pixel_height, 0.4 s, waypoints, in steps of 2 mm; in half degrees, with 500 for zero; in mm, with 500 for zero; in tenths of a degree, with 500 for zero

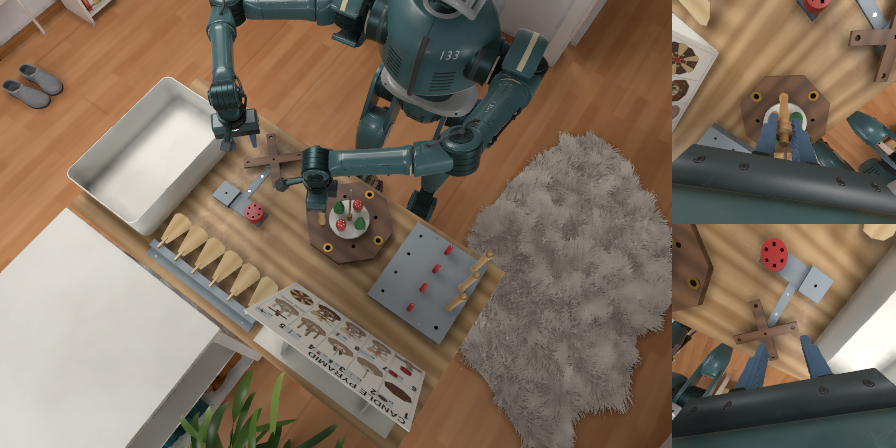R -253 1069 634, 1 100 0, -99 1 -15, 46. L -46 1078 464, 1 100 0, 10 0 99, 19. Base. Camera 2078, 0 94 35, 100 1 0

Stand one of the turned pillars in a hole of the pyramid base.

R243143505500499501500 L319202499500501500481 B500500500
